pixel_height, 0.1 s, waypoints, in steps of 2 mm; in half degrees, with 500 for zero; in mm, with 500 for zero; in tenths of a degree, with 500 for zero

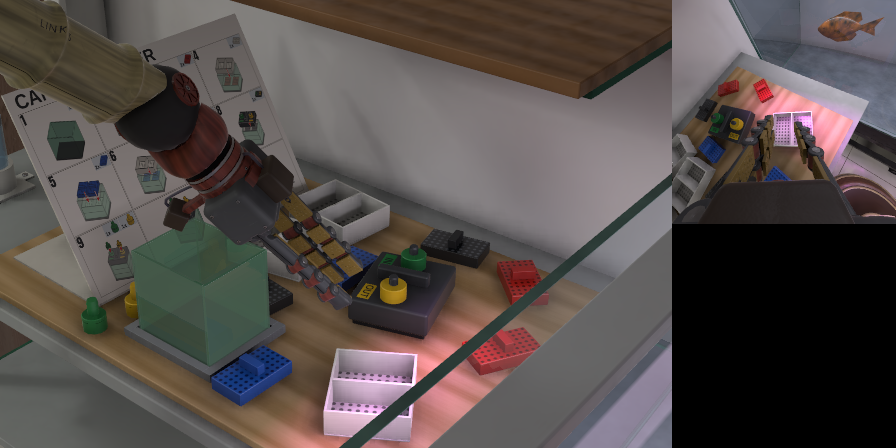R -3 635 981, 61 78 13, -5 20 -98, 32. Base. Camera 1681, 0 50 87, 100 0 0

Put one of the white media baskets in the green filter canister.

R334302507500501500500 B501499500
